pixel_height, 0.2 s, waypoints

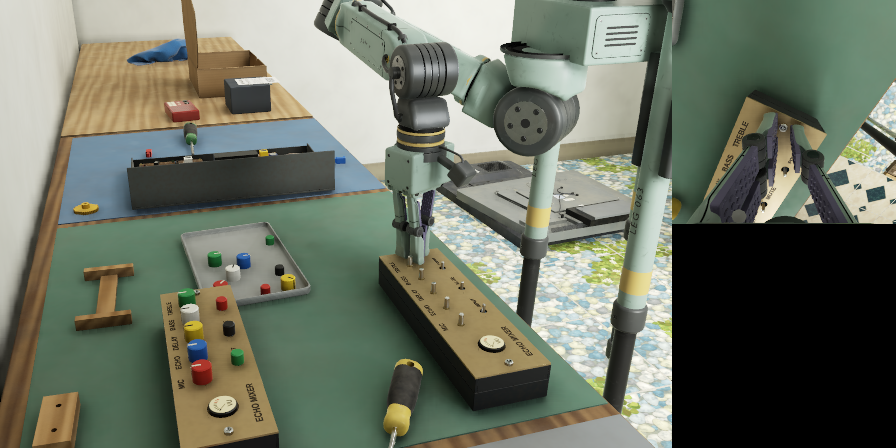R 110 422 889, 0 100 0, 74 0 68, 13. Base. Camera 487, 0 40 92, 100 1 0

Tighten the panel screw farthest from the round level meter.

R415245065500500500510 B500500500
